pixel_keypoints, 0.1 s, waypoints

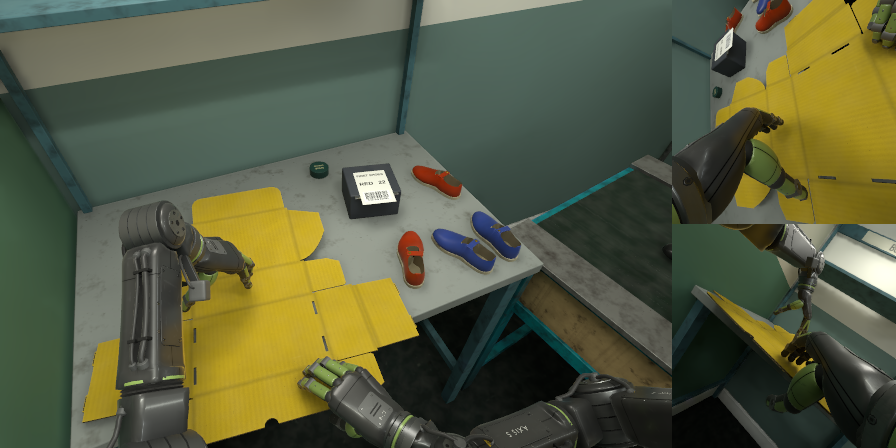R -24 285 635, -52 26 81, -59 -80 -12, 65, tips 15 7 125, 21 87 125, 4 87 125, -12 88 122, -27 88 110. L -212 124 707, -29 70 66, -74 27 -61, 96, tips 15 13 123, 21 -106 124, 4 -107 125, -13 -107 122, -28 -104 102. Base. Camera 657, 1 -71 -71

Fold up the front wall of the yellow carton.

R527779505499791504470736505t500500500m500499500r500500500l500502499 L390565467355630505416592485t500500500i501500500m500500500 B500500500
